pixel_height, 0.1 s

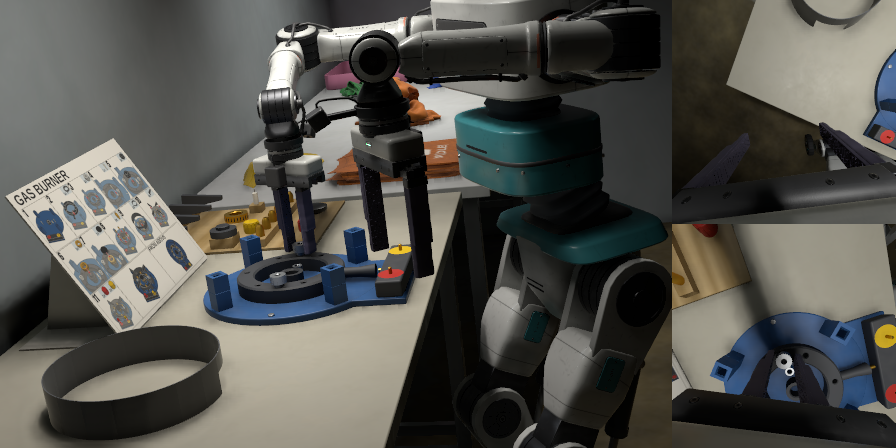R -140 530 1742, 0 100 0, 79 0 -62, 36. L 28 409 1248, 0 100 0, -36 0 93, 128. Base. Camera 587, -4 28 96, 99 14 0

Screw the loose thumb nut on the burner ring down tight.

R299244056500487500500 L399253177 B500500500
